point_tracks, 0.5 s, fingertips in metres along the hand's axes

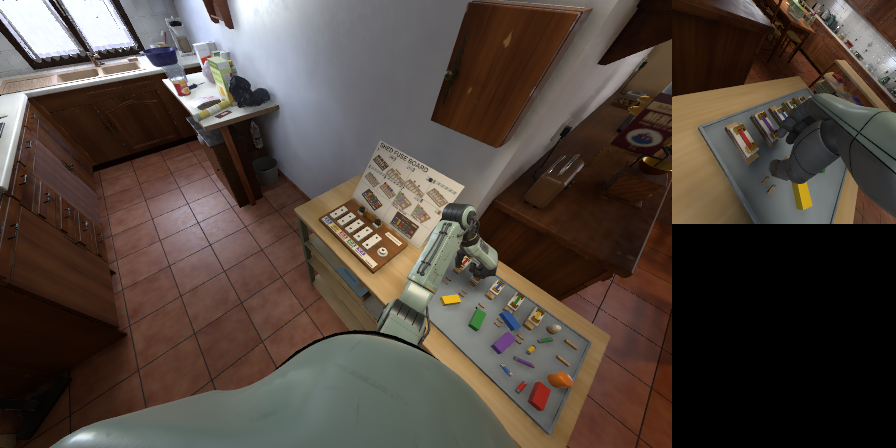R 468 154 791, -1 65 76, 90 34 -28, 40, tips 19 26 149, 31 86 150, 8 86 149, -13 48 80. Base. Camera 1614, 0 -65 -76
0: (484.8, 247.3, 0.700)
1: (458.4, 263.3, 0.800)
2: (476.5, 270.0, 0.783)
3 thumb: (0.019, 0.026, 0.149)
4 index: (0.031, 0.086, 0.150)
5 middle: (0.008, 0.086, 0.149)
6 ring: (-0.013, 0.048, 0.080)
base: (0.000, 0.000, 0.000)

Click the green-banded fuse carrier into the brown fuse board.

0: (529.6, 266.7, 0.658)
1: (496.5, 279.2, 0.762)
2: (515.8, 290.7, 0.735)
3 thumb: (0.019, 0.027, 0.149)
6 ring: (-0.013, 0.049, 0.079)
